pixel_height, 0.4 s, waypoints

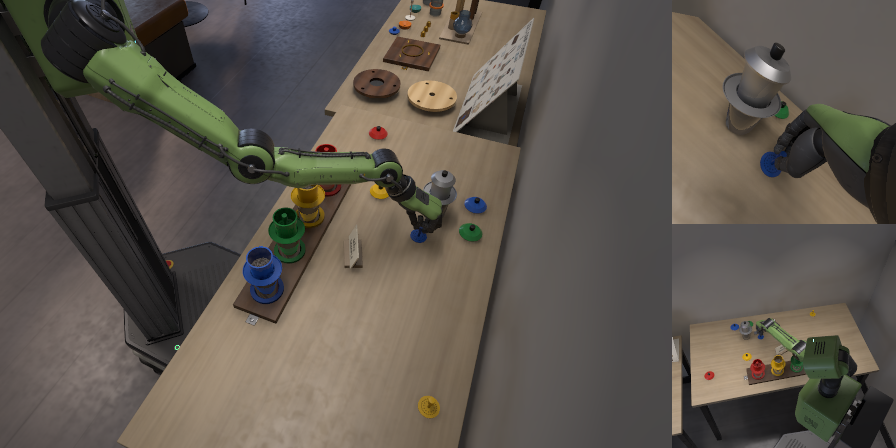R 211 855 701, 0 100 0, 98 0 -19, 4, tips 15 38 124, 24 55 125, 6 58 125, -10 40 61. Base. Camera 900, 0 77 64, 100 0 0

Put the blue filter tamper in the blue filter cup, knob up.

R418212090500504501496t501506498i499497499m500496499r500501497 B500500500
